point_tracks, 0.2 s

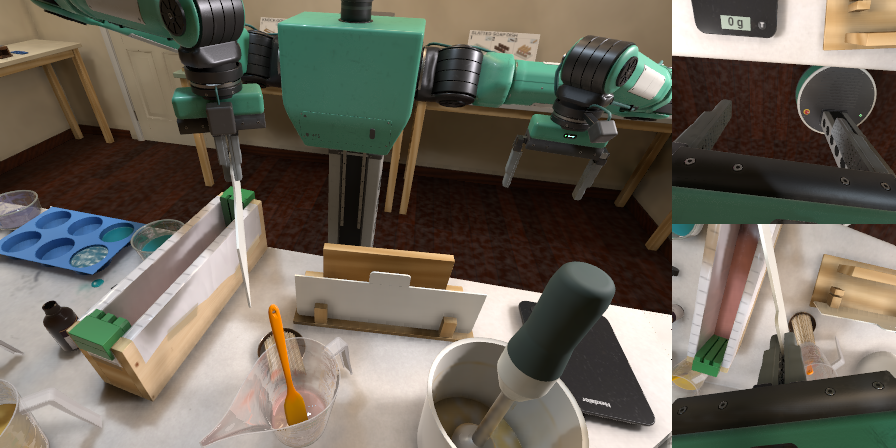R -157 -80 528, -2 79 61, 97 -14 21, 3. L 381 -71 643, -3 79 62, -95 -22 24, 110. Base. Camera 582, 2 -79 -61
0: (216.8, 89.4, 0.454)
1: (223.8, 171.3, 0.525)
2: (239.2, 169.7, 0.530)
10: (570.0, 121.8, 0.569)
11: (503.9, 178.0, 0.658)
12: (580.4, 191.5, 0.627)
base: (0.000, 0.000, 0.000)

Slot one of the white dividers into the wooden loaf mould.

0: (172.3, 87.5, 0.455)
1: (186.3, 168.4, 0.528)
2: (199.5, 168.8, 0.529)
10: (570.2, 121.9, 0.569)
11: (504.1, 178.0, 0.658)
12: (580.6, 191.6, 0.628)
